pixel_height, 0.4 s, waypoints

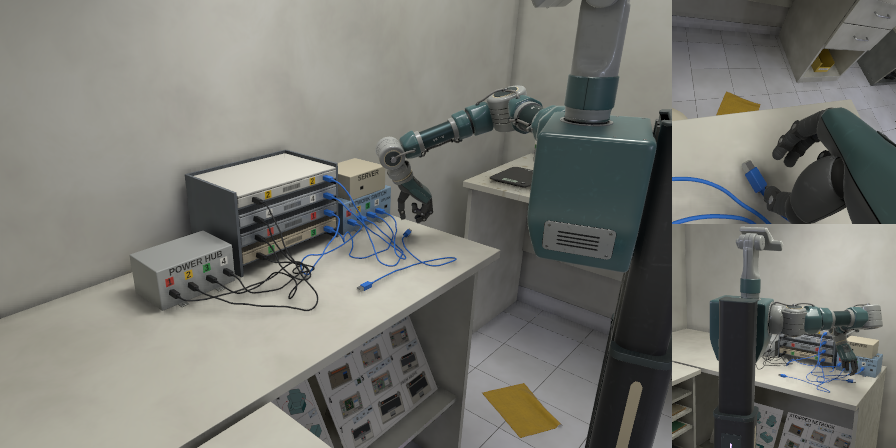R 209 572 1438, -16 97 17, 99 15 8, 28, tips 15 25 124, 24 68 125, 6 69 125, -10 40 66, -21 39 59. Base. Camera 639, 0 38 92, 100 1 0

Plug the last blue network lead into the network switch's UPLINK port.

R408221048503545526499t500500500i500500500m500500500r500500500l501500500 B500500500
